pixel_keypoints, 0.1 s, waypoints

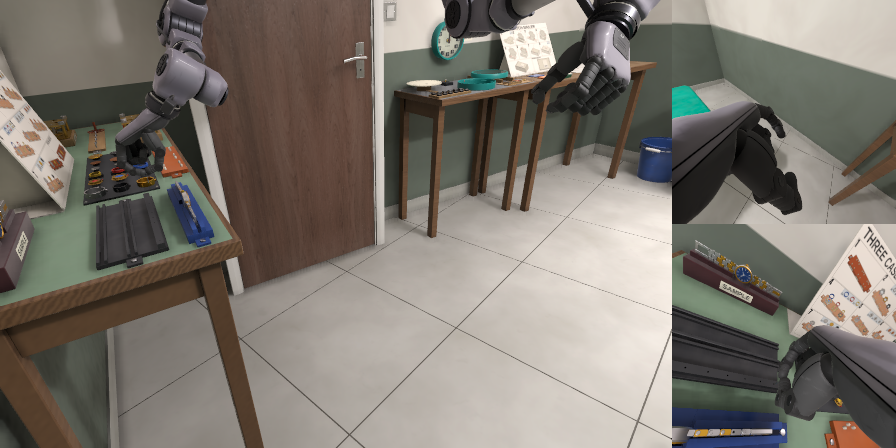R -398 -102 830, 3 89 46, -99 9 -10, 0, tips 15 39 109, 21 51 110, 5 44 71, -11 41 63, -27 38 57. L 300 -166 573, -58 67 46, 5 -53 84, 32, tips 15 -14 109, 24 -79 111, 5 -43 74, -11 -40 66, -27 -38 59. Base. Camera 1197, -6 -88 -47

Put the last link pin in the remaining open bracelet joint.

R314340476336427478323429477t500501499i500499500m500500501r500499501l500500500 L779219499697320503713337497t500500500i500500500m500500500r500500499l500500500 B500500500
